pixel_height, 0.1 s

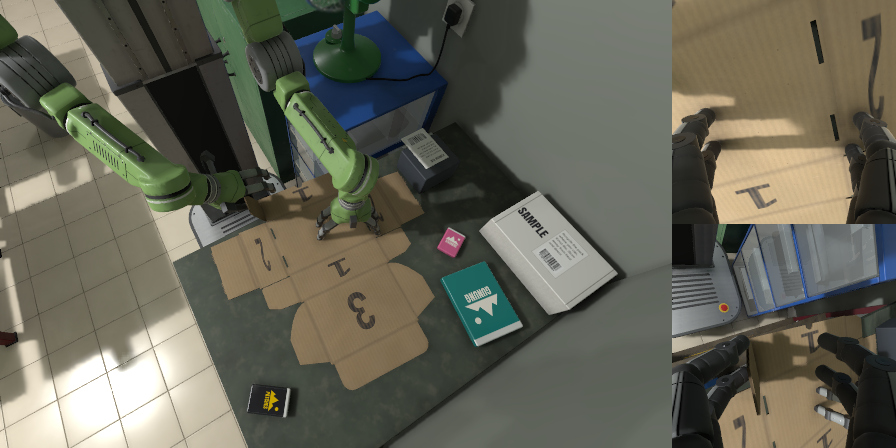R -183 718 416, 42 79 44, 80 -55 23, 66, tips 18 -41 147, 18 41 147, -18 41 147, -18 -43 147. L 49 785 349, 0 100 -1, 99 0 11, 126, tips 19 75 146, 18 -75 146, -18 -75 146, -18 75 147. Base. Camera 799, 2 91 42, 100 -2 0

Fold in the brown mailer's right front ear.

R266186084500500500500t500500500i500500500m500500500r500504500 L346228004500500500493t499497501i500503502m500504501r500500500 B500500500
